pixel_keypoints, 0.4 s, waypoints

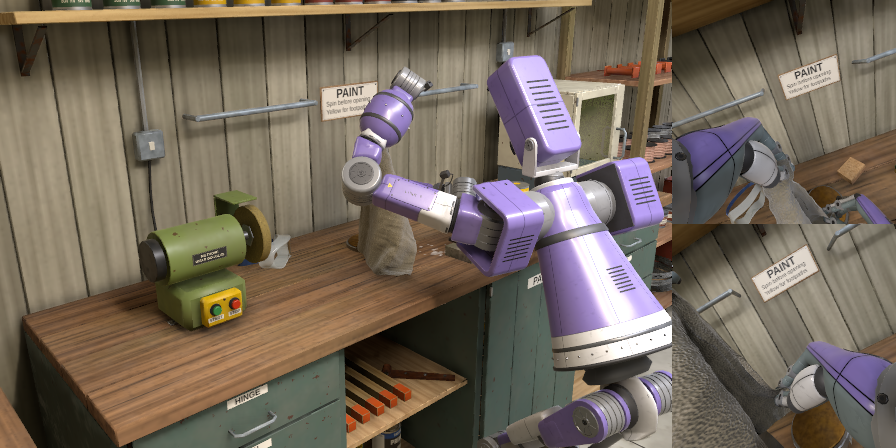R 156 -68 1890, -90 44 -4, -27 -48 83, 0, tips 15 43 124, 21 52 126, 4 49 126, -12 47 122. L 132 -244 1783, 8 78 62, 70 40 -59, 0, tips 13 -46 123, 22 -51 126, 3 -49 126, -13 -48 122. Camera 1582, -3 -95 -31

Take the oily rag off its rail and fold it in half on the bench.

R559375477527413480523406478t506539476i498474487m501487492r500500500 L492309458503367462497365462t508465478i496526486m502513492r500499500
